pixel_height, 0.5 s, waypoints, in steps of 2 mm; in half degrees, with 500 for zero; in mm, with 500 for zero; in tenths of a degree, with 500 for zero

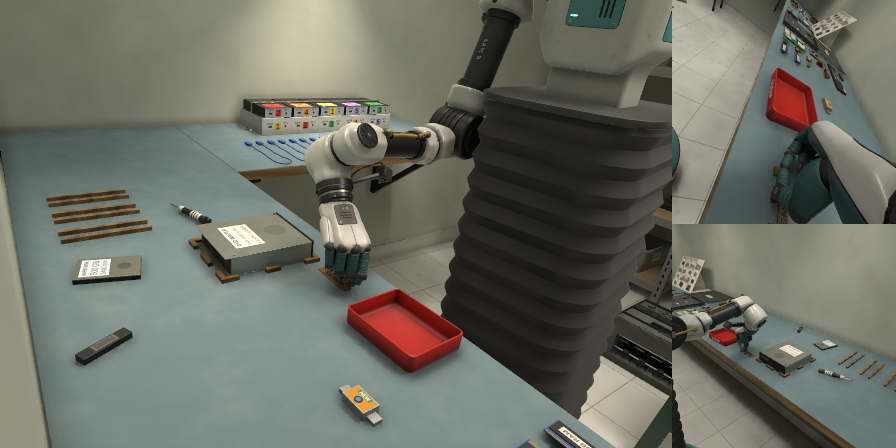R 63 418 721, 2 100 -5, 33 -5 -94, 0, tips 18 37 106, 19 52 107, 7 45 64, -10 42 57, -21 38 54. Base. Camera 1226, 4 40 92, 100 -9 0

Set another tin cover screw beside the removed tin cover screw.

R347278407t500502499i500498499r500500500l500500500 B500500500
